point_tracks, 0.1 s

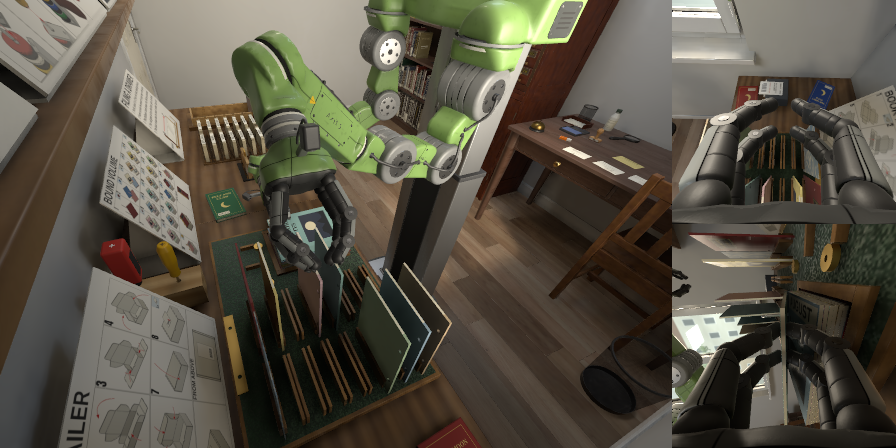R -164 -16 927, 40 74 -54, -12 62 77, 0, tips 19 -7 146, 18 7 146, -18 7 146, -18 -7 146. L -18 41 376, 28 96 -9, -92 23 -33, 13, tips 18 15 147, 18 -14 147, -18 -15 146, -18 15 147. Base. Camera 695, 5 -75 -66
0: (270.0, 190.8, 0.991)
1: (281.1, 215.8, 0.919)
2: (281.2, 220.0, 0.935)
3: (0.019, -0.007, 0.146)
4: (0.018, 0.007, 0.146)
5: (-0.018, 0.007, 0.146)
6: (-0.018, -0.007, 0.146)
10: (294.7, 164.8, 0.387)
11: (307.6, 259.7, 0.370)
12: (332.8, 252.4, 0.381)
13: (0.018, 0.015, 0.147)
14: (0.018, -0.014, 0.147)
15: (-0.018, -0.015, 0.146)
16: (-0.018, 0.015, 0.147)
base: (0.000, 0.000, 0.000)

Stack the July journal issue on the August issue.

0: (270.1, 190.8, 0.991)
1: (281.2, 215.6, 0.918)
2: (281.3, 220.0, 0.935)
3: (0.019, -0.009, 0.146)
4: (0.018, 0.009, 0.146)
5: (-0.018, 0.009, 0.146)
6: (-0.018, -0.009, 0.146)
10: (294.6, 164.7, 0.387)
11: (307.4, 259.6, 0.370)
12: (332.8, 252.3, 0.382)
14: (0.018, -0.015, 0.147)
15: (-0.018, -0.015, 0.147)
